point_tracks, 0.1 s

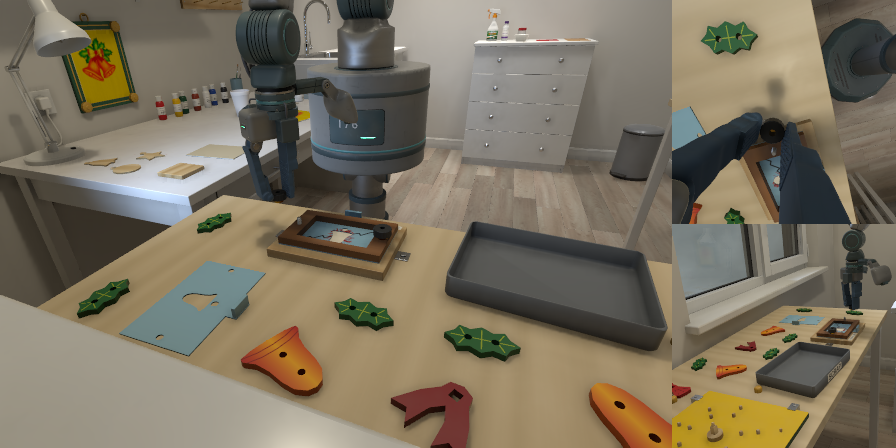R -92 -61 689, 3 88 47, 84 -28 47, 28. Base. Camera 340, -3 -88 -47
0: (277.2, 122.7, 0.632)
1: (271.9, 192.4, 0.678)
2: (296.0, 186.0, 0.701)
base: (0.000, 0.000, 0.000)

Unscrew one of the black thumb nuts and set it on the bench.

0: (274.8, 121.8, 0.640)
1: (269.9, 188.9, 0.694)
2: (294.4, 186.3, 0.700)
